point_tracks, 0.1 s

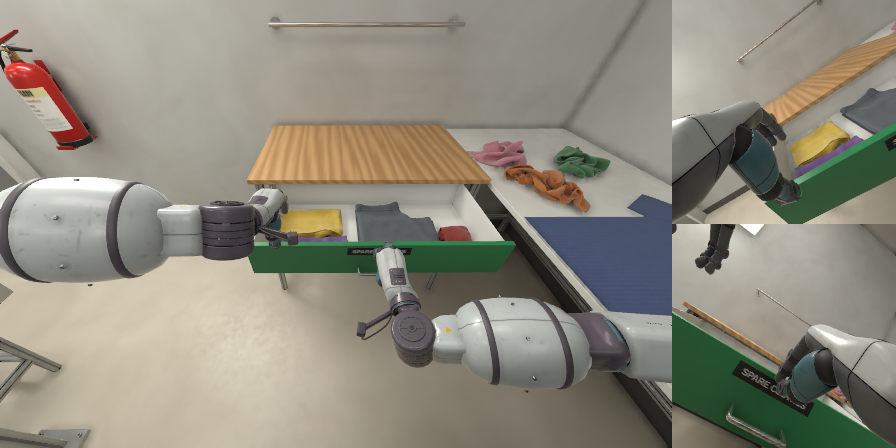R 126 101 688, -1 -3 100, -2 -100 -3, 0, tips 21 50 152, 30 65 155, 6 63 154. L -151 4 636, 0 45 90, -1 90 -45, 79, tips 21 -8 153, 30 -108 155, 5 -108 155. Base. Head 0 42. Camera 671, 0 -74 -67
0: (389.0, 267.5, 0.568)
1: (379.2, 261.8, 0.688)
2: (379.1, 254.8, 0.687)
3: (0.021, 0.050, 0.152)
4: (0.030, 0.065, 0.155)
5: (0.006, 0.063, 0.154)
10: (266.4, 200.4, 0.528)
11: (275.6, 242.0, 0.614)
12: (280.0, 208.1, 0.658)
13: (0.021, -0.008, 0.153)
14: (0.030, -0.108, 0.155)
15: (0.005, -0.108, 0.155)
base: (0.000, 0.000, 0.000)
head: (0.000, 0.734)

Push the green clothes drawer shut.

0: (387.3, 275.5, 0.586)
1: (378.1, 265.6, 0.706)
2: (378.1, 258.9, 0.704)
3: (0.022, 0.052, 0.152)
4: (0.030, 0.062, 0.154)
10: (266.5, 200.5, 0.529)
11: (275.8, 242.0, 0.614)
12: (280.1, 208.2, 0.659)
head: (0.000, 0.732)
